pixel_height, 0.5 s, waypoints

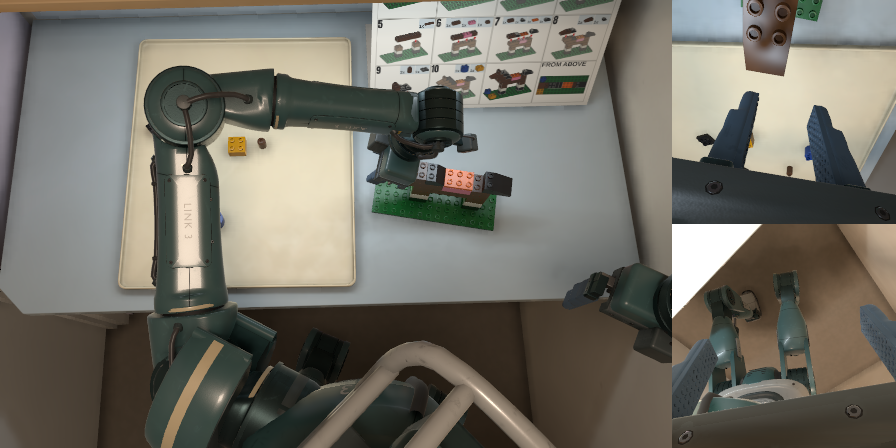R 318 652 69, 0 100 0, 89 0 -45, 110. L 65 856 338, -29 95 8, -22 2 -97, 39. Base. Camera 1028, 0 96 27, 100 0 0

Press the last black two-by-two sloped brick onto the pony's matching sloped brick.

R623322376 L253156147494535485509 B500500500
